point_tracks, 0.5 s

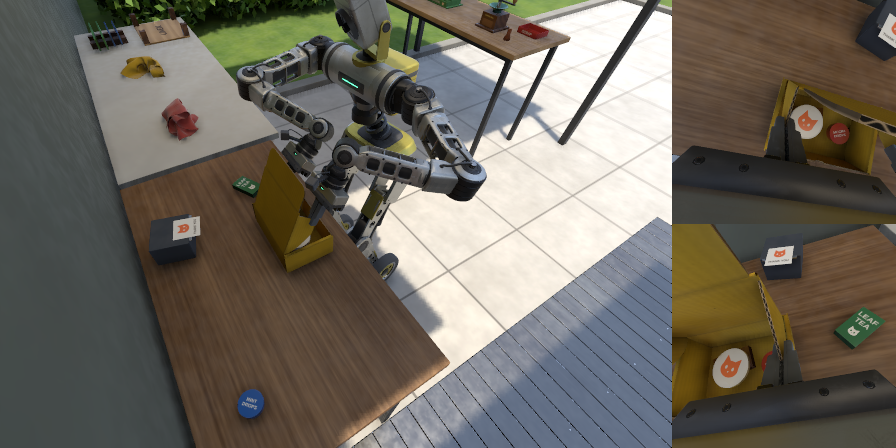R -176 -127 1040, -64 72 25, -52 -66 54, 2. L -62 -11 899, -42 75 51, -56 -65 51, 2. Base. Camera 853, 2 -64 -77
0: (302.4, 152.1, 1.009)
1: (280.0, 184.2, 1.034)
2: (276.9, 179.9, 1.046)
10: (330.0, 182.4, 0.838)
11: (309.6, 216.3, 0.904)
12: (313.9, 221.5, 0.893)
base: (0.000, 0.000, 0.000)

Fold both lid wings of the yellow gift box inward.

0: (307.4, 156.9, 1.034)
1: (282.3, 186.3, 1.047)
2: (279.5, 182.5, 1.058)
10: (337.5, 184.9, 0.862)
11: (313.5, 217.8, 0.918)
12: (317.3, 222.6, 0.907)
